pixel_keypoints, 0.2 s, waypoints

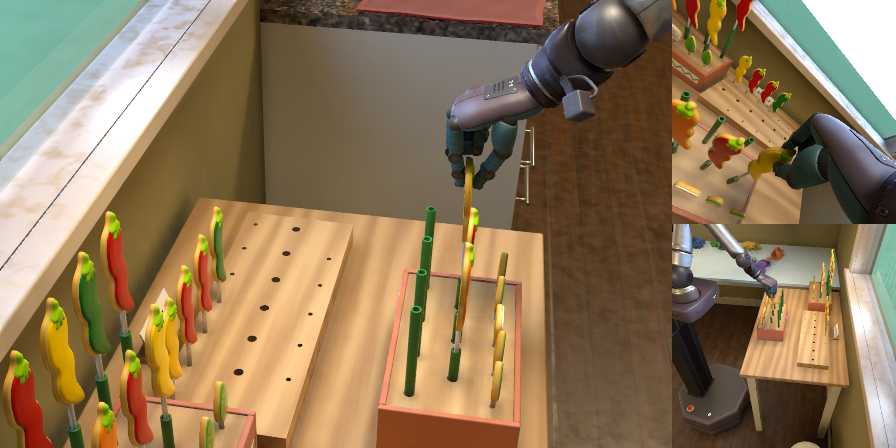R 158 -55 1125, -10 77 63, -98 -18 7, 0, tips 15 36 124, 16 55 126, 7 45 64, -10 43 57, -21 41 52. Base. Camera 863, 2 -83 -56

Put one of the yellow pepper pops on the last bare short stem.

R650322507638450508621445508t501507498i501492498m500500500r500500499l500500500 B500500500
